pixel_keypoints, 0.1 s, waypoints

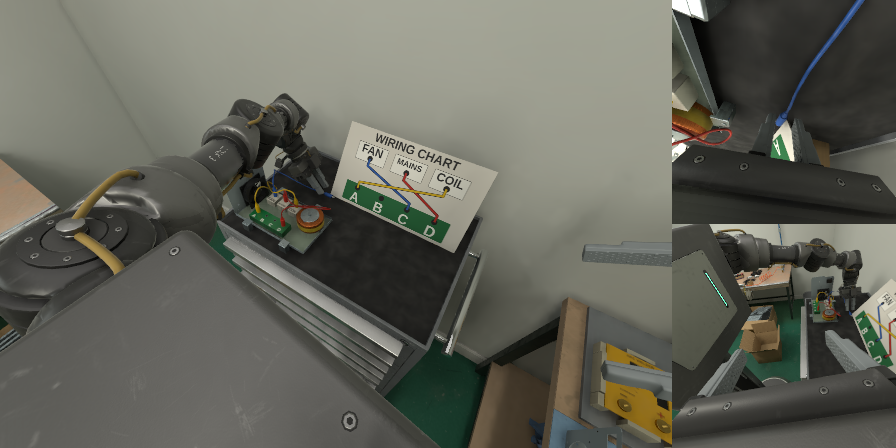R 253 76 255, -84 0 55, 37 -74 56, 110. L -45 -120 902, 50 71 49, 42 -70 58, 24. Base. Head 39 51. Camera 654, 0 -63 -78

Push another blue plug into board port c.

R919663500 L466404513488442512482454512 B500500500 E497496
